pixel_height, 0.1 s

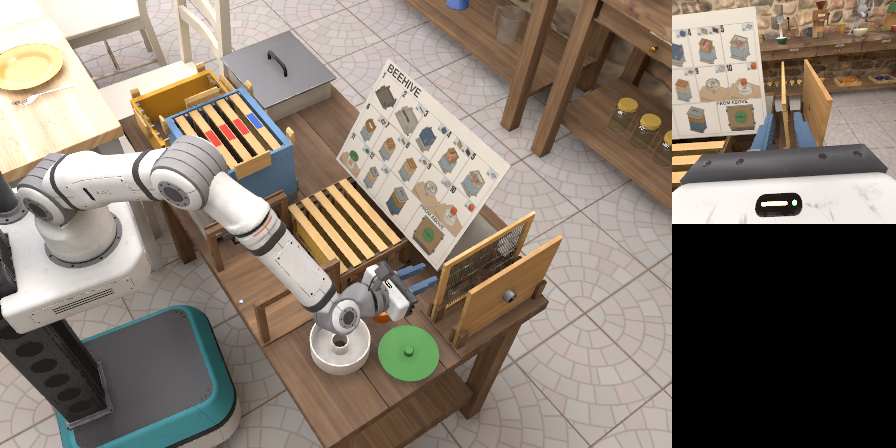R 177 1058 685, 80 26 53, 55 0 -83, 28. Base. Camera 1288, 0 79 61, 100 0 0

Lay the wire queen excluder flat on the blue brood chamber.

R431272224500500500500 B500500500
